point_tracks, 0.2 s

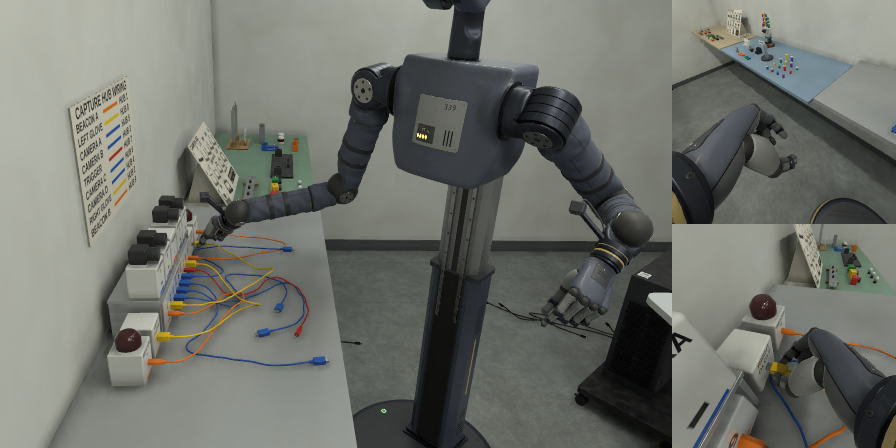R -421 57 1665, -64 72 28, -6 -40 91, 1, tips 16 34 123, 16 61 125, 5 40 64, -9 38 59, -21 38 54. L 397 170 1002, -53 69 50, 36 -35 86, 17, tips 15 -24 124, 15 -69 126, 6 -43 74, -9 -40 66, -21 -39 60. Base. Camera 776, 5 -92 -40
0: (222.3, 213.6, 1.631)
1: (199.3, 242.9, 1.655)
2: (200.5, 240.0, 1.674)
3: (0.016, 0.034, 0.123)
4: (0.016, 0.061, 0.125)
5: (0.005, 0.040, 0.064)
6: (-0.009, 0.038, 0.059)
7: (-0.021, 0.038, 0.054)
10: (596.0, 272.7, 0.942)
11: (546.7, 308.8, 1.018)
12: (546.4, 318.7, 0.986)
13: (0.015, -0.024, 0.124)
14: (0.015, -0.069, 0.126)
15: (0.006, -0.043, 0.074)
16: (-0.009, -0.040, 0.066)
17: (-0.021, -0.039, 0.060)
base: (0.000, 0.000, 0.000)

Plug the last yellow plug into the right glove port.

0: (221.4, 213.9, 1.632)
1: (198.4, 243.1, 1.656)
2: (199.5, 240.3, 1.674)
3: (0.018, 0.050, 0.118)
4: (0.018, 0.045, 0.119)
6: (-0.010, 0.038, 0.059)
10: (595.7, 272.6, 0.942)
11: (546.4, 308.7, 1.018)
12: (546.1, 318.6, 0.986)
17: (-0.021, -0.039, 0.059)
